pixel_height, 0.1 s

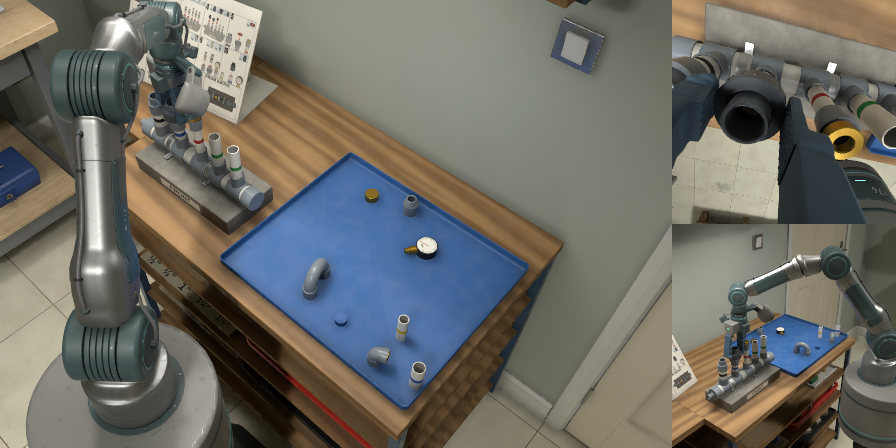R -336 1004 1122, 0 100 0, 71 0 -70, 55. Base. Camera 1209, 1 78 63, 100 -1 0

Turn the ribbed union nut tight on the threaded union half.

R179117205500528500499 B500500500
